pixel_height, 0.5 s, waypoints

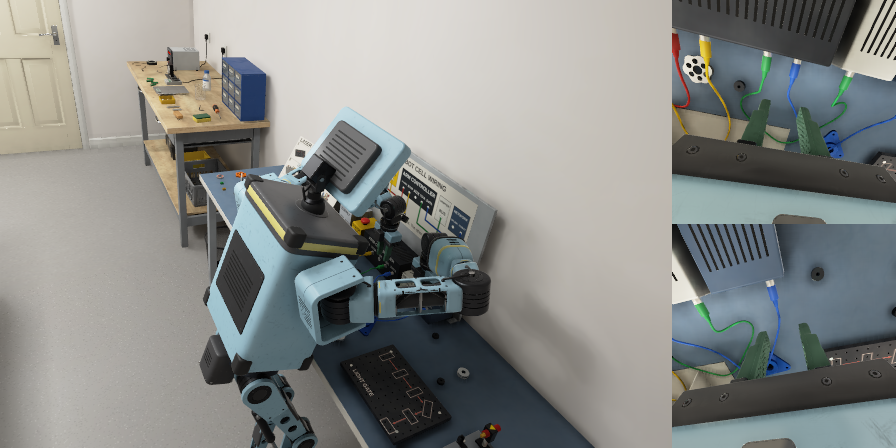R 410 1007 1261, 0 100 0, 48 0 -88, 37. L 297 1007 1475, 0 100 2, 47 2 -88, 34. Base. Camera 1156, 6 52 85, 99 -12 0

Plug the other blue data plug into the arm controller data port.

R418283229499501500532 L371235228499500501536 B500500500
